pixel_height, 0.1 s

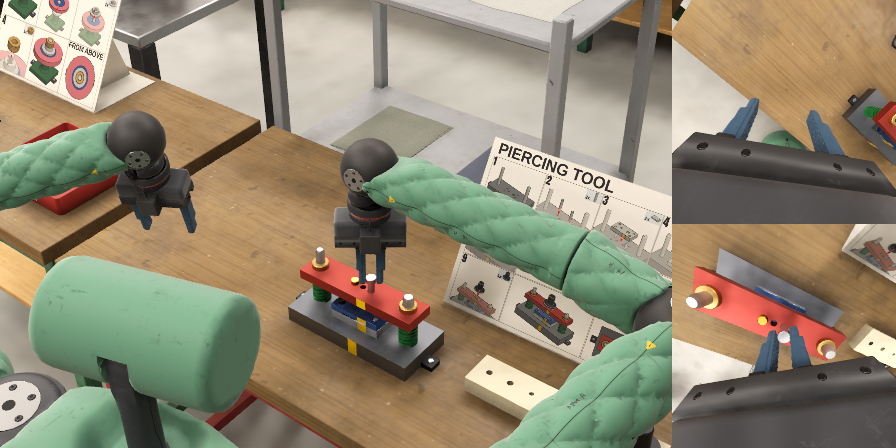R 12 1016 1249, -1 100 1, 100 1 -3, 17. L -323 968 1345, 6 96 29, 98 0 -19, 68. Camera 1149, -3 59 81, 100 4 0

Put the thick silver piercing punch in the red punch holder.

R370279122500500500492 L168222182
